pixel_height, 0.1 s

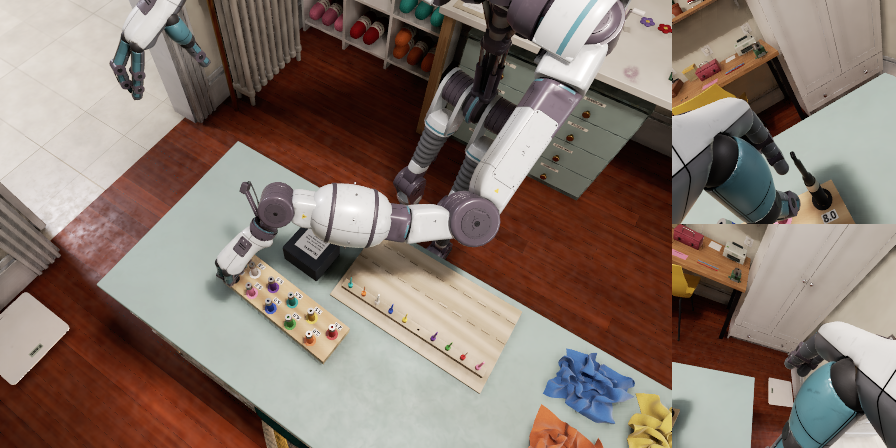R -313 656 692, 1 100 0, -83 1 -56, 119, tips 21 -13 152, 30 130 154, 6 130 155. L -242 1116 482, -14 99 3, 62 7 78, 12, tips 21 -35 154, 23 -81 155, 9 -55 90. Base. Camera 1242, 1 87 49, 100 -1 0

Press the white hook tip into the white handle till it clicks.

R169073586500500500500t500500500m500500500 L254275143500500500499t500500500i500500500m500500501 B500500500
